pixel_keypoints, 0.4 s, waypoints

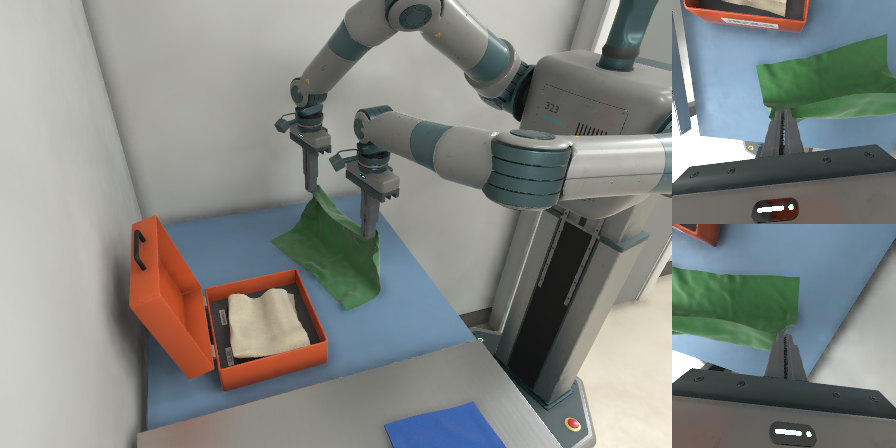R -67 -103 1198, -1 82 57, -56 -48 68, 3. L 74 17 1025, -1 82 57, -56 -48 68, 4. Base. Camera 749, 2 -82 -57

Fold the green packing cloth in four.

R472393508474454510472450505 L535454513528515514535525510 B500500500
